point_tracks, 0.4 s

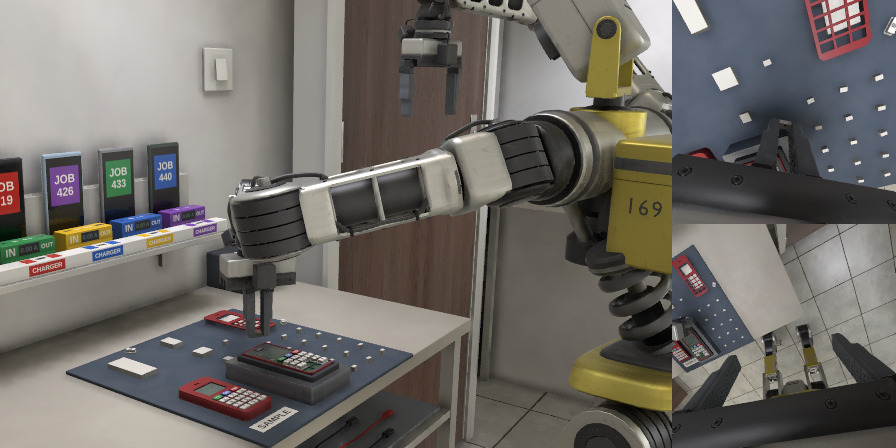R 167 -205 1362, -2 98 21, 73 -13 67, 110. L -124 166 1212, -2 98 21, 92 -6 39, 13. Base. Camera 466, 2 -98 -20
0: (431.6, 38.9, 1.337)
1: (404.1, 108.9, 1.318)
2: (451.2, 107.1, 1.406)
10: (256.8, 253.9, 1.188)
11: (266.7, 325.9, 1.219)
12: (246.7, 328.3, 1.206)
base: (0.000, 0.000, 0.000)

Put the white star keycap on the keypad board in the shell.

0: (431.7, 38.9, 1.337)
1: (404.2, 108.8, 1.318)
2: (451.3, 107.1, 1.405)
10: (270.6, 208.9, 1.135)
11: (279.1, 284.9, 1.168)
12: (261.0, 287.7, 1.152)
